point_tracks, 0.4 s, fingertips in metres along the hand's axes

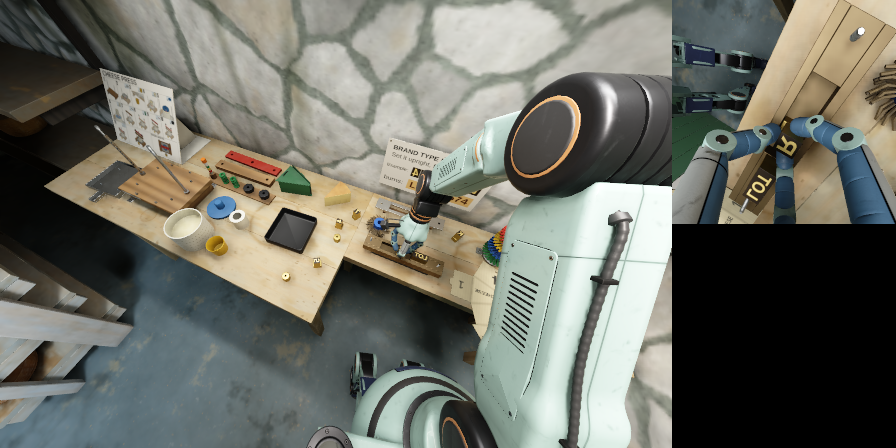R 210 87 722, -13 70 70, 43 -60 68, 14, tips 0 -12 145, 16 6 146, -13 9 146. Base. Camera 717, 0 -54 -84
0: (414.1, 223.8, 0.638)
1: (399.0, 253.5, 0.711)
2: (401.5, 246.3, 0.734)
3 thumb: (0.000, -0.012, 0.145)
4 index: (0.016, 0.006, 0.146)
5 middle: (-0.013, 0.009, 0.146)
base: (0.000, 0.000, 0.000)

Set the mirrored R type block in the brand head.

0: (414.9, 224.6, 0.639)
1: (399.1, 255.1, 0.708)
2: (402.4, 245.9, 0.738)
3 thumb: (0.000, -0.017, 0.145)
4 index: (0.021, 0.010, 0.147)
5 middle: (-0.018, 0.012, 0.146)
